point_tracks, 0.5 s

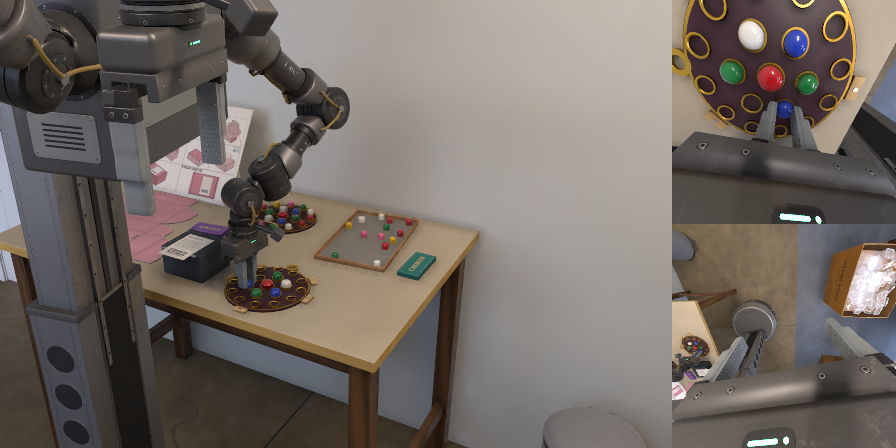R -130 -43 541, 0 91 42, -30 40 -87, 110. L -206 130 1511, 0 91 42, -55 35 -76, 21. Base. Camera 779, 0 -91 -42
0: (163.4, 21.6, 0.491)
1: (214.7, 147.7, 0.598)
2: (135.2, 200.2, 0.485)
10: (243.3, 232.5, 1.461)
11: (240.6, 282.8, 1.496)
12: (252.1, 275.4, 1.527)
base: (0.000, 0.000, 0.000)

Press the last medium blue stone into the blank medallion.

0: (164.0, 20.4, 0.491)
1: (215.2, 146.7, 0.598)
2: (135.8, 198.9, 0.485)
10: (243.3, 232.6, 1.461)
11: (239.3, 283.8, 1.492)
12: (253.5, 274.6, 1.531)
